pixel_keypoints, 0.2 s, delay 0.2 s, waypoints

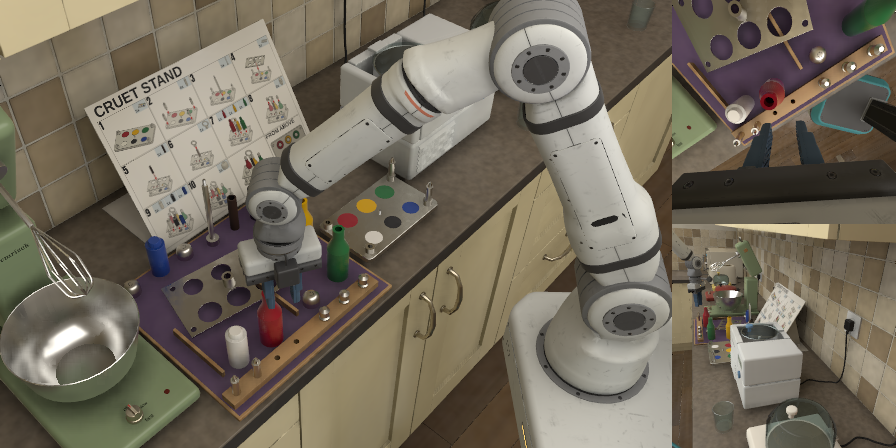R -81 110 1111, -1 68 73, 95 -23 23, 28. Base. Camera 1011, 1 -71 -70

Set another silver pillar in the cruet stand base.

R413609502404686502432681496 B499500500
